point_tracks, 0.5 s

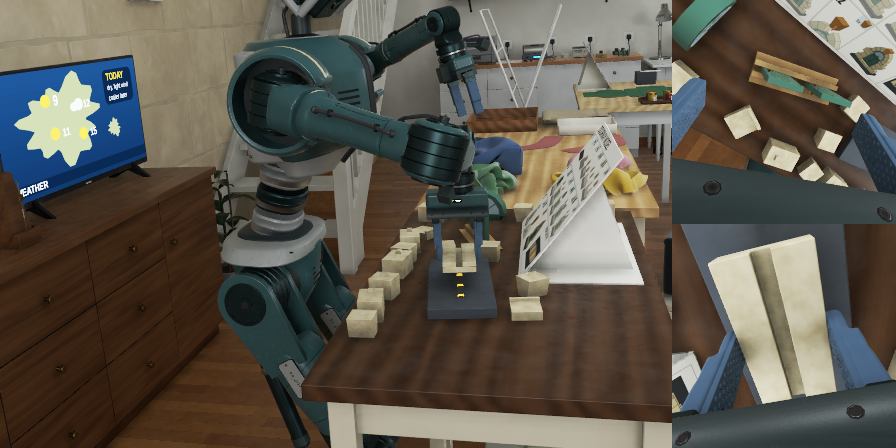R 229 54 1454, 8 96 26, -99 4 14, 60. L 307 -263 1787, 31 94 14, 15 9 -98, 110. Base. Camera 522, -7 -96 -26
0: (455.3, 189.5, 1.423)
1: (479.2, 251.2, 1.448)
2: (436.1, 252.7, 1.460)
10: (453.3, 58.3, 1.771)
11: (477.8, 107.4, 1.723)
12: (459.7, 110.2, 1.851)
base: (0.000, 0.000, 0.000)

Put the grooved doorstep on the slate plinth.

0: (455.5, 195.6, 1.426)
1: (477.0, 257.2, 1.452)
2: (438.7, 258.4, 1.462)
10: (453.4, 58.4, 1.771)
11: (477.9, 107.5, 1.723)
12: (459.8, 110.3, 1.851)
